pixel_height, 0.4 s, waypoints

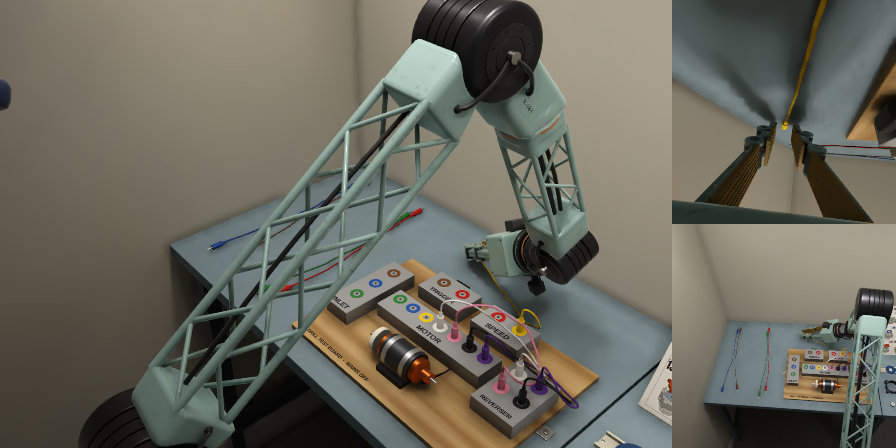R 282 864 1205, -23 55 80, -96 0 -27, 31. Camera 897, -2 55 84, 100 4 0

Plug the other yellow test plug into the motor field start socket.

R479251027501501500500
